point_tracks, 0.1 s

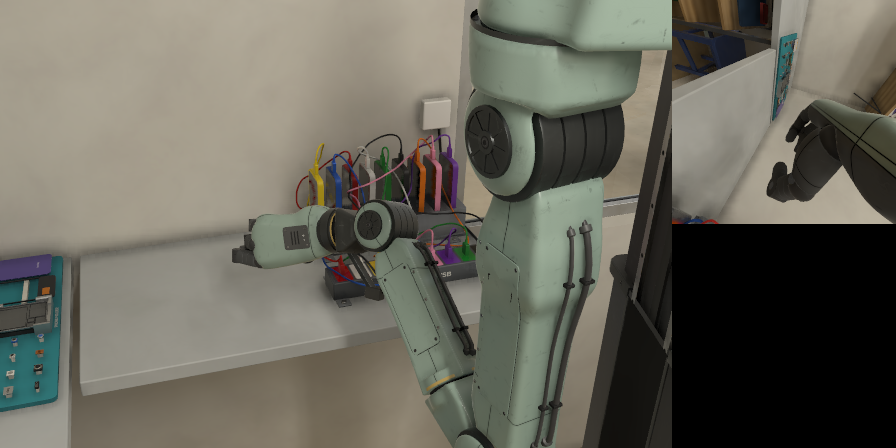R -102 36 1257, -24 -2 97, -96 14 -23, 24, tips 22 26 129, 22 86 130, 8 52 90, -13 48 80. Camera 1612, -1 -88 -47
0: (284.9, 248.8, 1.140)
1: (285.1, 243.1, 1.262)
2: (258.5, 247.0, 1.251)
3: (0.022, 0.026, 0.129)
4: (0.022, 0.086, 0.130)
5: (0.008, 0.052, 0.090)
6: (-0.013, 0.048, 0.080)

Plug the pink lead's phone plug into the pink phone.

0: (265.2, 253.9, 1.122)
1: (266.6, 247.6, 1.244)
2: (239.6, 251.6, 1.233)
3: (0.023, 0.026, 0.129)
5: (0.008, 0.053, 0.090)
6: (-0.013, 0.048, 0.079)
